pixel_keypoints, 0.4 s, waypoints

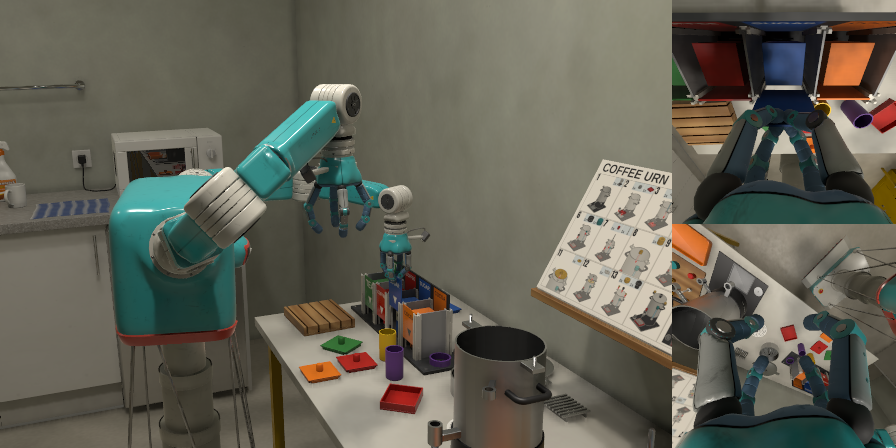R 6 3 1256, 3 97 24, -17 -23 96, 60, tips 0 -37 123, 36 0 123, 0 36 123, -36 0 123. L 158 144 1878, 2 97 23, 90 9 -42, 0, tips 0 7 122, 8 0 122, 0 -7 123, -7 0 123. Base. Camera 784, -2 -97 -24

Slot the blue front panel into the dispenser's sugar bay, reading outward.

R500401500506508502498493498t500500500i500500500m500500500r500500500 L558546506560611508556609506t500475480i467500469m499536466r535500466 B500500500
